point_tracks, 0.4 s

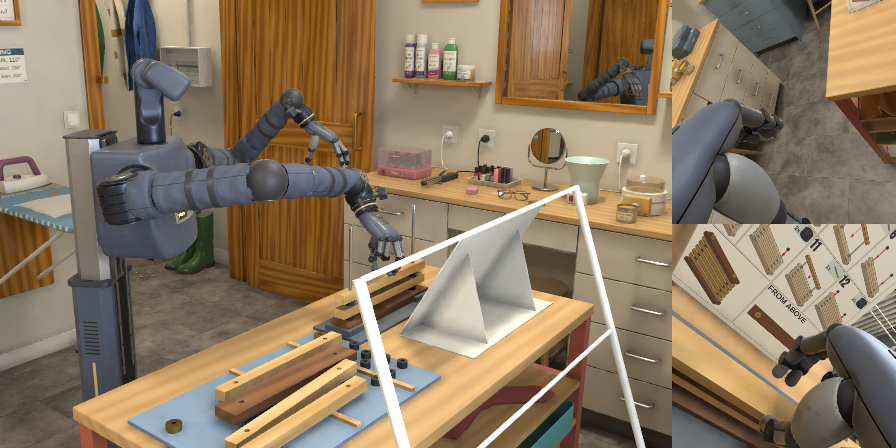R 116 107 1772, -10 98 15, 77 17 -62, 36, tips 15 21 124, 23 72 126, 6 72 126, -10 40 64, -22 39 58. L -33 -179 2223, 0 97 26, -99 -4 14, 96, tips 15 12 123, 21 -106 124, 4 -106 125, -13 -107 122, -28 -104 102. Base. Camera 687, 0 -97 -26
0: (387.7, 218.4, 1.754)
1: (373.2, 264.6, 1.789)
2: (391.8, 269.3, 1.755)
3: (0.015, 0.021, 0.124)
4: (0.023, 0.072, 0.126)
5: (0.006, 0.072, 0.126)
6: (-0.010, 0.040, 0.064)
7: (-0.022, 0.039, 0.058)
10: (324.3, 125.2, 2.192)
11: (305.6, 163.9, 2.231)
12: (343.1, 165.0, 2.215)
13: (0.015, 0.012, 0.123)
14: (0.021, -0.106, 0.124)
15: (0.004, -0.106, 0.125)
16: (-0.013, -0.107, 0.122)
17: (-0.028, -0.104, 0.102)
base: (0.000, 0.000, 0.000)

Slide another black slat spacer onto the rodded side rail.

0: (387.8, 211.4, 1.750)
1: (373.2, 257.8, 1.786)
2: (392.0, 262.5, 1.751)
3: (0.014, 0.021, 0.124)
5: (0.006, 0.073, 0.125)
6: (-0.010, 0.040, 0.066)
7: (-0.021, 0.039, 0.060)
10: (324.1, 125.0, 2.192)
11: (305.5, 163.7, 2.231)
12: (343.0, 164.8, 2.215)
base: (0.000, 0.000, -0.001)
